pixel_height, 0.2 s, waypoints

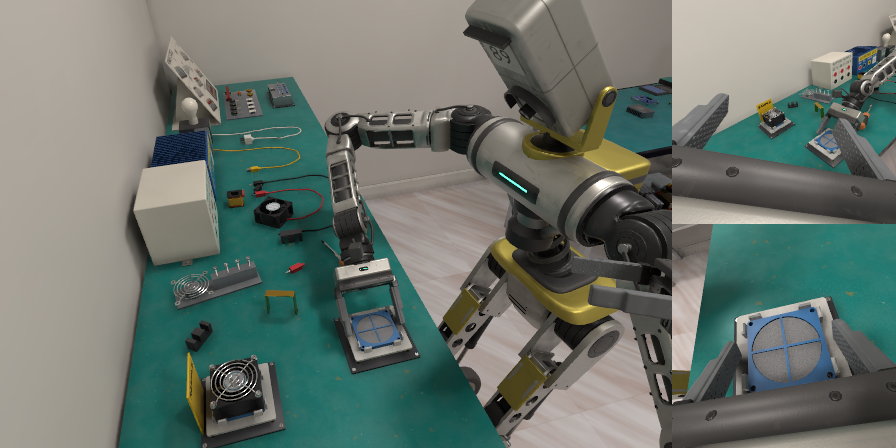R 53 656 559, 20 58 -79, -97 0 -25, 96. L 281 352 359, -94 7 34, 34 42 84, 110. Base. Camera 694, -2 59 81, 100 3 0

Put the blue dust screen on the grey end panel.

R374323038500500500500 L591278342 B500500500
